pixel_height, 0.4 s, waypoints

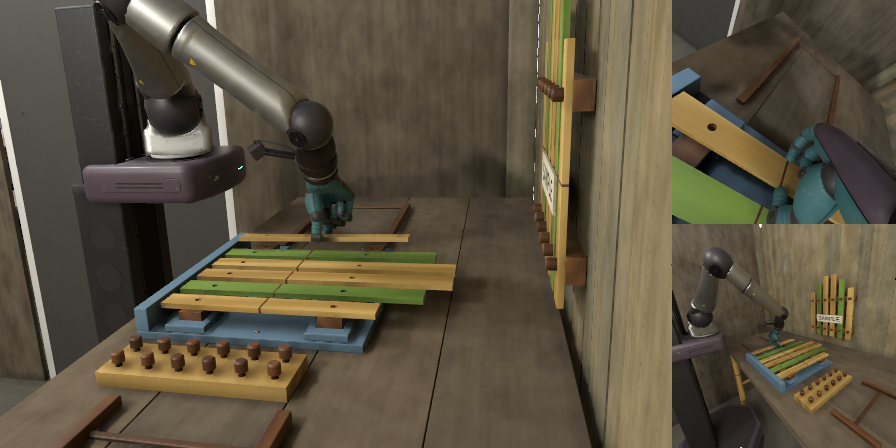R -41 317 1067, -3 99 -11, 24 11 96, 19, tips 16 23 107, 17 69 108, 6 45 63, -10 43 56, -22 42 51. Base. Camera 362, -1 26 97, 100 5 0

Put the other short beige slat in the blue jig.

R320248032499500500485t500512495i502488495m500499501r500499500l501500500 B500500500
